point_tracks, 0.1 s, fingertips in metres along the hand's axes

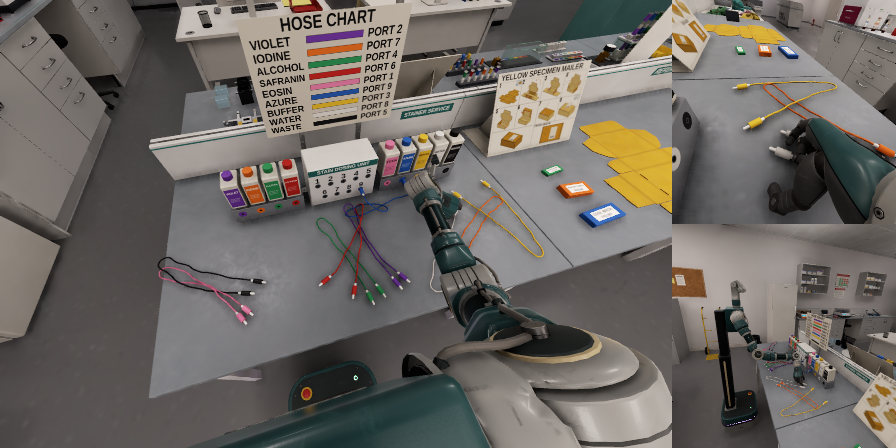R 374 -65 865, 14 13 98, 94 29 -17, 40, tips 15 9 116, 15 85 117, 6 43 74, -10 40 66, -21 39 60. Base. Head -15 56. Camera 1512, 0 -56 -83
0: (450.0, 197.1, 0.747)
1: (430.6, 202.7, 0.870)
2: (447.6, 207.3, 0.860)
3 thumb: (0.015, 0.009, 0.116)
4 index: (0.015, 0.085, 0.117)
5 middle: (0.006, 0.043, 0.074)
6 ring: (-0.010, 0.040, 0.066)
7 little: (-0.021, 0.039, 0.060)
base: (0.000, 0.000, 0.000)
head: (-0.262, 0.978)

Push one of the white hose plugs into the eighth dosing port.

0: (453.2, 198.4, 0.746)
1: (433.2, 203.9, 0.869)
2: (450.4, 208.5, 0.859)
4 index: (0.015, 0.084, 0.117)
7 little: (-0.021, 0.039, 0.059)
